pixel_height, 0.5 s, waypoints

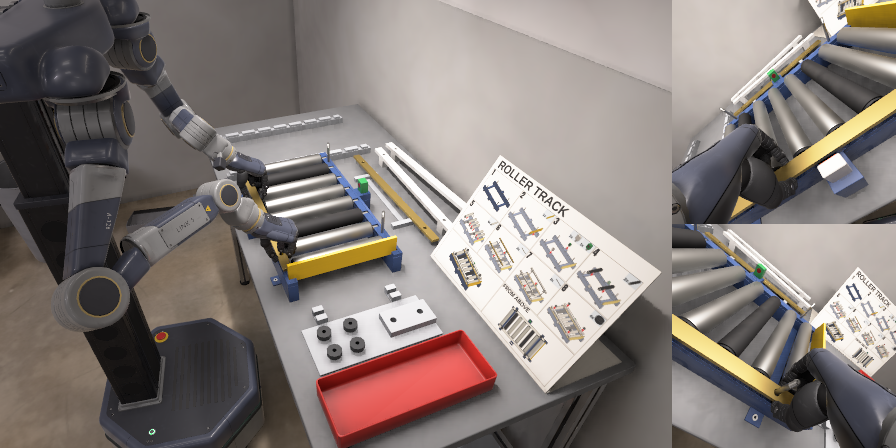R -132 716 808, 2 100 1, 93 -2 36, 8, tips 15 31 124, 16 62 126, 6 45 63, -10 43 56, -22 42 51. L -228 716 1054, 1 100 0, -93 1 -36, 8, tips 16 -30 124, 16 -61 125, 7 -45 63, -10 -43 56, -22 -42 50. Base. Camera 794, -1 61 79, 100 1 0

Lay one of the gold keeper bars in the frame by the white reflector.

R282257069500500500499t500499500i500501500m500500500r500500500l501499501 L255198069500500501499t500501500i500500500m500500501r500501500l501501501 B500500500
